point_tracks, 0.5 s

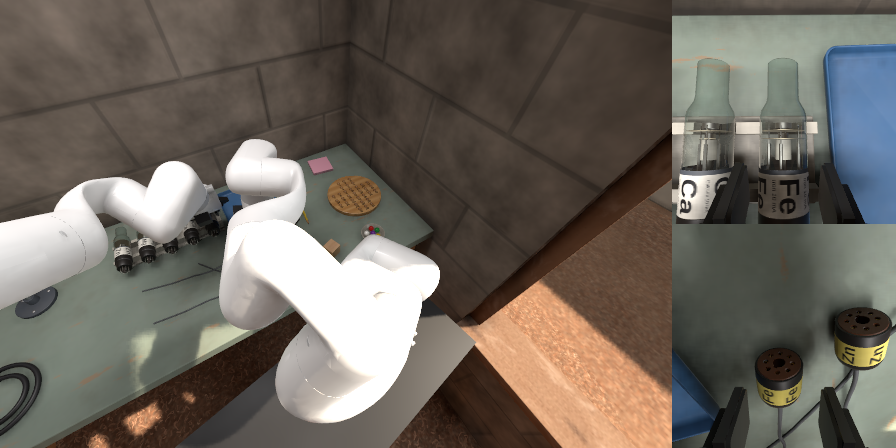R -215 55 716, -20 79 59, 34 62 -71, 46. L -372 -32 756, -25 19 95, 87 -39 31, 46. Camera 650, 0 -62 -78
0: (256.3, 206.7, 0.645)
1: (253.7, 235.3, 0.739)
2: (256.7, 251.8, 0.692)
10: (193.9, 200.3, 0.643)
11: (216.1, 207.6, 0.767)
12: (192.5, 216.3, 0.746)

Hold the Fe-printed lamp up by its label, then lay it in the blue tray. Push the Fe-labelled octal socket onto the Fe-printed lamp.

0: (258.3, 212.1, 0.660)
1: (255.5, 239.4, 0.754)
2: (258.3, 255.9, 0.707)
10: (197.4, 205.7, 0.658)
11: (218.5, 212.1, 0.782)
12: (195.4, 220.9, 0.761)
